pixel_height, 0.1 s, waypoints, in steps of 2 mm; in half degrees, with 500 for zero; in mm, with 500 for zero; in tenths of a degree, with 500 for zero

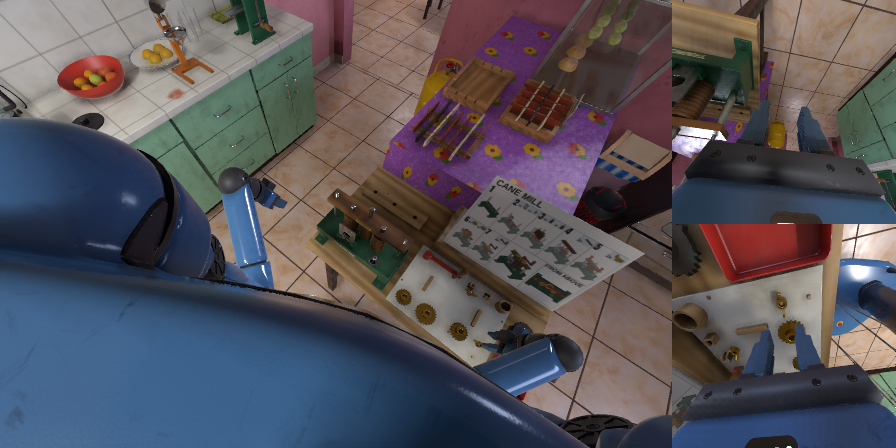R 492 866 22, -15 98 12, -65 0 -76, 32. L -200 717 456, 27 90 33, -77 0 63, 41. Base. Camera 1731, 0 89 45, 100 0 0

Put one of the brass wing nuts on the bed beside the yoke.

R487344413500501500500 L277199507501500500500 B500500500
